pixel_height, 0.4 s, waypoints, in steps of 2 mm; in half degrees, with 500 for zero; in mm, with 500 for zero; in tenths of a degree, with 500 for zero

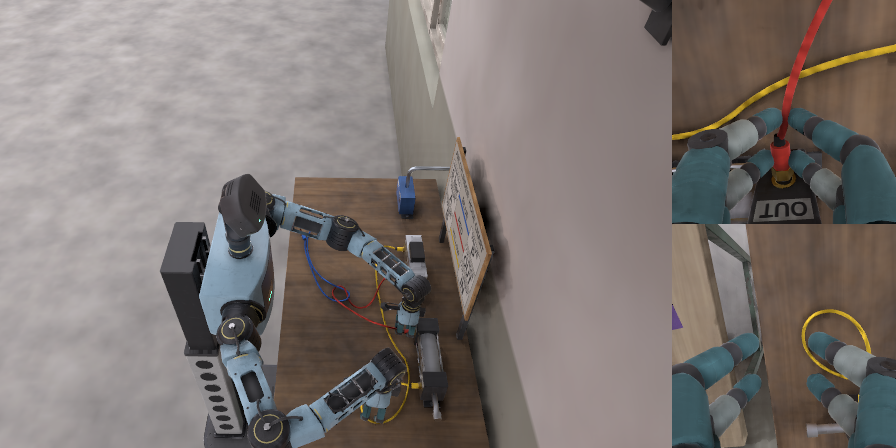R 109 1302 582, -12 99 1, 10 0 100, 36, tips 18 -26 131, 19 26 131, -19 26 131, -19 -27 131. L 239 1428 901, -7 100 0, 9 0 100, 2, tips 19 10 132, 19 -9 132, -19 -15 131, -19 11 131. Base. Camera 2342, 1 72 69, 100 -1 0

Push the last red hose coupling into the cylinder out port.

R370406520500500500499t500500500i500500500m500500500r500500500 L405328456500500499498t500480489i500528484m500527486r500474486 B500500500
